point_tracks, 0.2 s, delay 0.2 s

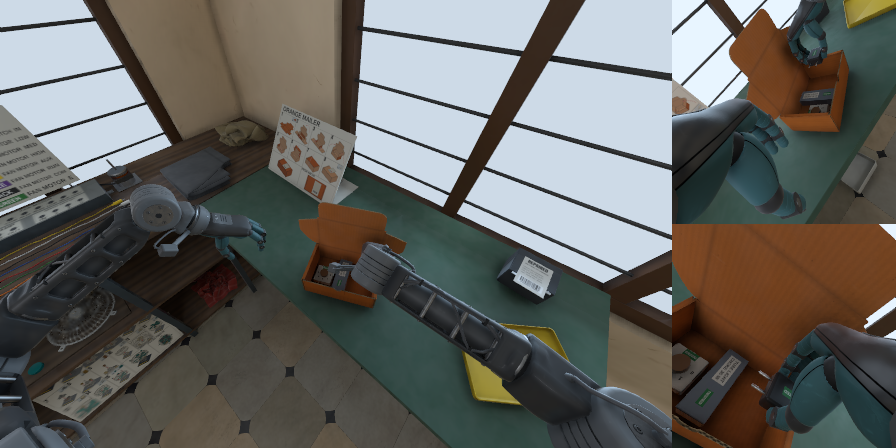R 84 130 636, -1 65 76, 25 -74 63, 34, tips 15 21 124, 20 70 125, 4 70 125, -13 69 122. L -239 70 591, 0 64 77, -91 32 -27, 60, tips 14 -10 124, 21 -84 125, 4 -84 125, -13 -84 121. Base. Camera 676, 0 -65 -76
0: (369.9, 244.6, 0.545)
1: (362.9, 277.4, 0.619)
2: (366.1, 260.8, 0.653)
3: (0.015, 0.021, 0.124)
4: (0.020, 0.070, 0.125)
5: (0.004, 0.070, 0.125)
6: (-0.013, 0.069, 0.122)
10: (228.0, 220.2, 0.499)
11: (228.9, 255.2, 0.580)
12: (259.6, 244.5, 0.602)
13: (0.014, -0.010, 0.124)
14: (0.021, -0.084, 0.125)
15: (0.004, -0.084, 0.125)
16: (-0.013, -0.084, 0.121)
base: (0.000, 0.000, 0.000)

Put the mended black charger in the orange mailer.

0: (366.9, 244.2, 0.547)
1: (360.8, 274.6, 0.626)
2: (363.2, 262.5, 0.651)
3: (0.014, 0.044, 0.118)
4: (0.020, 0.056, 0.121)
5: (0.004, 0.064, 0.123)
6: (-0.012, 0.065, 0.121)
10: (228.1, 220.2, 0.499)
11: (229.0, 255.2, 0.580)
12: (259.8, 244.4, 0.602)
13: (0.015, -0.009, 0.124)
